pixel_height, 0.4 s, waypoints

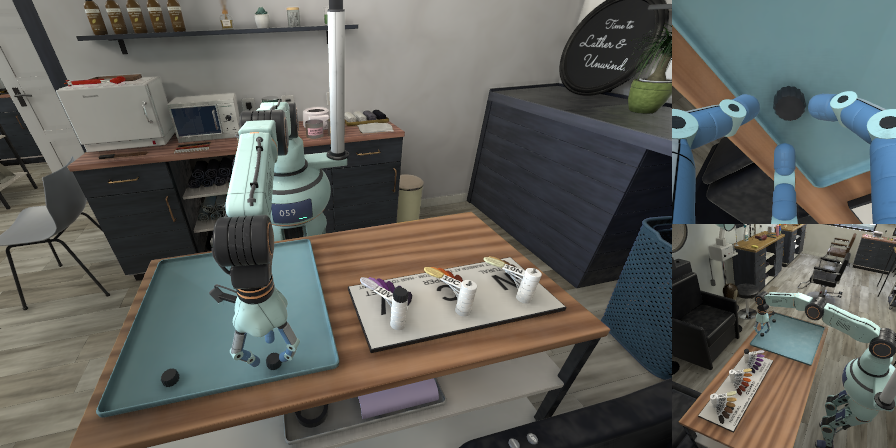R -143 515 379, 0 100 -1, 78 1 63, 42, tips 0 -29 147, 26 14 146, -25 15 147. Base. Camera 567, -2 53 85, 100 3 0

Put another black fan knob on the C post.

R272358021500500500501i500500500m500500500 B500500500
